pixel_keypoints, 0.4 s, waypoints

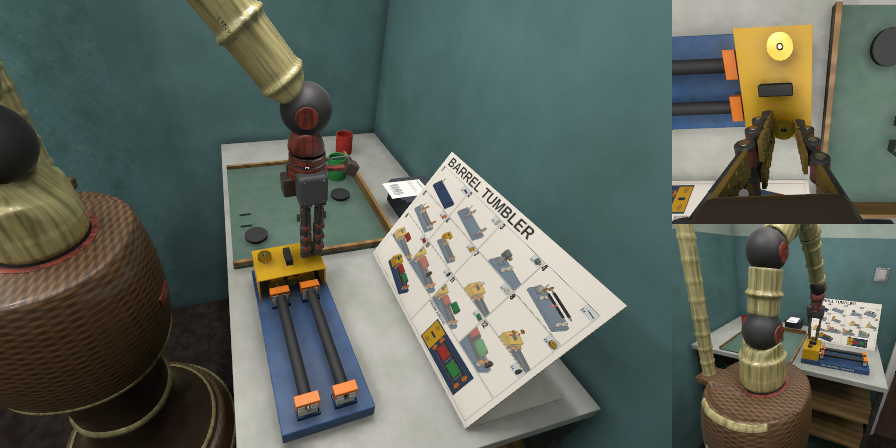R -55 37 731, -3 78 62, -31 -60 74, 25. Base. Camera 604, 4 -78 -62

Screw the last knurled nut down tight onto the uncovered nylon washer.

R470453500475541492468513507
